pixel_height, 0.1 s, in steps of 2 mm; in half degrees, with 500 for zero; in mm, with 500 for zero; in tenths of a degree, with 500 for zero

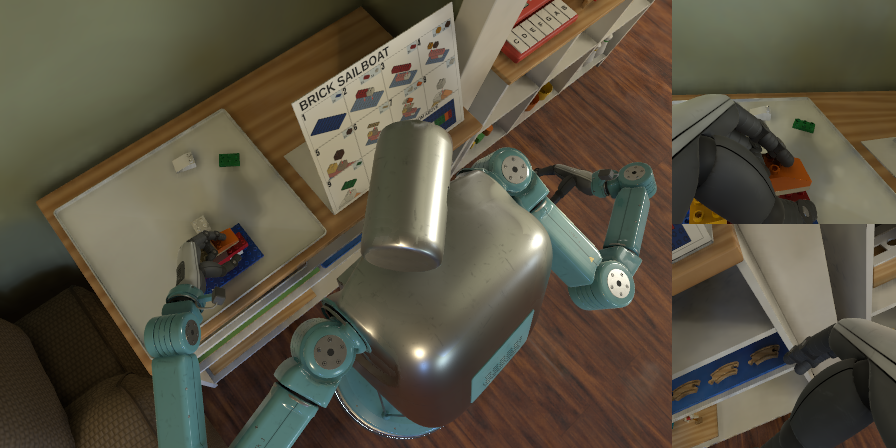R 556 1085 504, -75 55 -36, -15 40 91, 96, tips 15 -12 123, 21 106 124, 4 106 125. L -159 925 298, 58 64 50, 63 2 -77, 21, tips 15 -21 124, 18 -72 125, 6 -43 74. Base. Camera 1823, 5 93 36, 100 -6 0

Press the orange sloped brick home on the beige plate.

R532193369500500500500t500500500 L226249444497500499501t500500500i498499500m500500500 B500500500
